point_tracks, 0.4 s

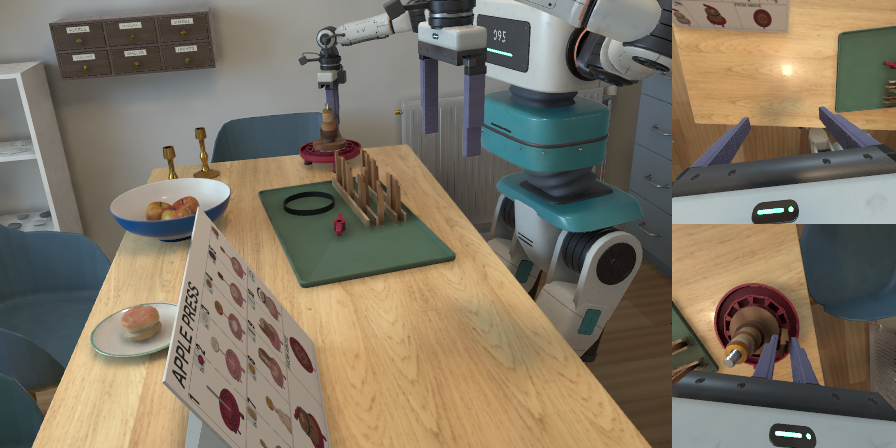R -6 -324 2053, 7 91 40, 28 -40 87, 23. L 176 -136 1000, 6 92 40, -30 -36 88, 128. Base. Camera 640, -6 -92 -40
0: (330.6, 82.7, 2.005)
1: (331.3, 122.4, 2.034)
2: (335.1, 118.8, 2.071)
10: (449.5, 55.8, 0.952)
11: (428.3, 124.0, 1.065)
12: (472.4, 147.5, 0.934)
base: (0.000, 0.000, 0.000)

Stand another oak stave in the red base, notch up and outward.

0: (329.0, 63.9, 1.980)
1: (329.9, 104.4, 2.009)
2: (333.9, 101.2, 2.046)
10: (449.6, 55.9, 0.952)
11: (428.3, 124.1, 1.065)
12: (472.4, 147.5, 0.935)
